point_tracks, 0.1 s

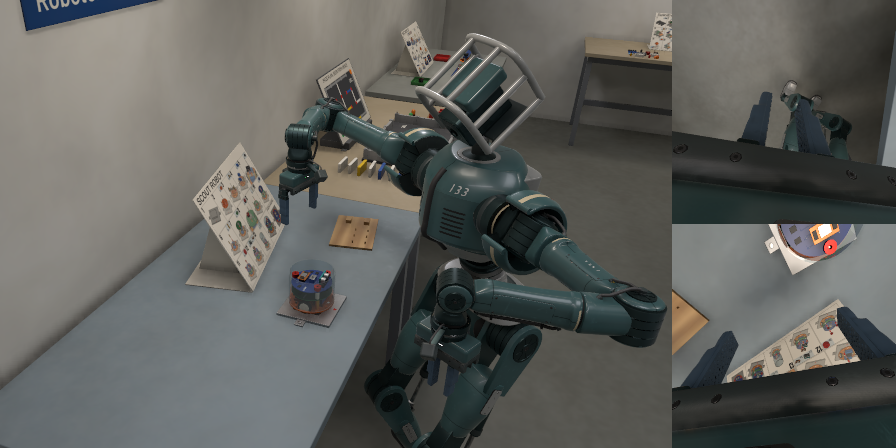R -97 -33 1622, -4 88 48, -57 37 -73, 109. L 195 296 1142, -3 88 48, -69 -37 63, 27. Base. Camera 1819, 4 -88 -48
0: (298.6, 168.5, 1.564)
1: (312.8, 201.8, 1.669)
2: (282.8, 219.4, 1.575)
10: (447.8, 330.8, 1.084)
11: (430.1, 375.7, 1.156)
12: (450.1, 389.1, 1.127)
base: (0.000, 0.000, 0.000)

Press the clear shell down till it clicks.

done
